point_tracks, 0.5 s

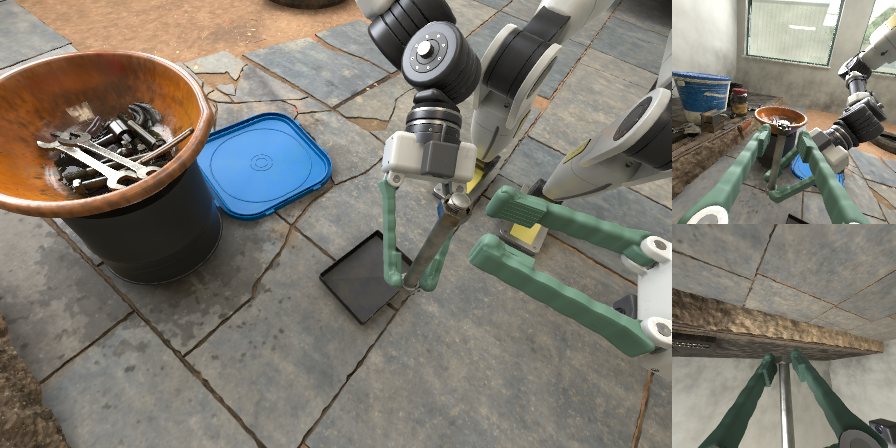R 88 62 400, -14 99 1, 98 14 11, 23. L 137 4 278, -87 -43 23, 48 -70 53, 42. Camera 747, 8 -55 -83
0: (424.4, 175.0, 0.398)
1: (392.0, 272.9, 0.397)
2: (426.7, 277.4, 0.402)
10: (660.7, 297.9, 0.250)
11: (508.5, 203.5, 0.294)
12: (492.0, 256.3, 0.262)

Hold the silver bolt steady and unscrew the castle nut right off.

0: (424.6, 174.4, 0.398)
1: (401.5, 273.7, 0.398)
2: (417.7, 275.8, 0.400)
10: (635.2, 286.2, 0.258)
11: (488.7, 199.8, 0.297)
12: (474.6, 246.7, 0.267)
